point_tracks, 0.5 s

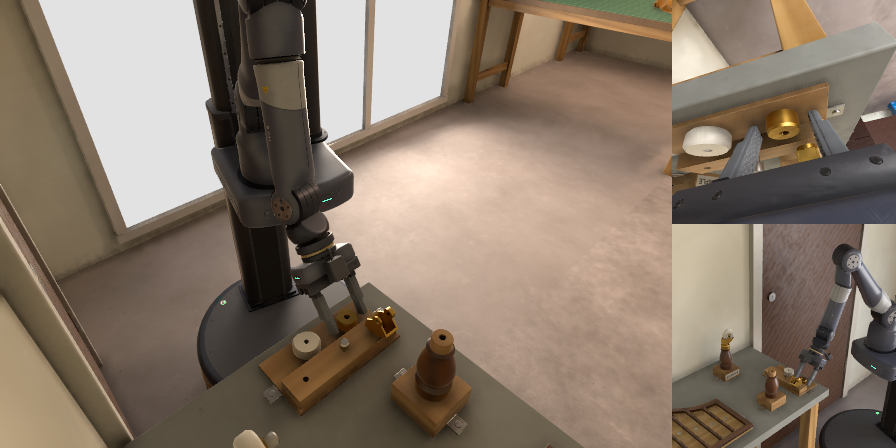R 19 165 792, 38 91 15, 75 -40 52, 58. Base. Camera 644, -1 -78 -62
0: (319.4, 255.1, 0.774)
1: (329.0, 327.6, 0.772)
2: (361.6, 305.0, 0.813)
base: (0.000, 0.000, 0.000)

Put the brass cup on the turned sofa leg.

0: (319.2, 254.8, 0.775)
1: (340.6, 319.1, 0.787)
2: (350.2, 312.5, 0.799)
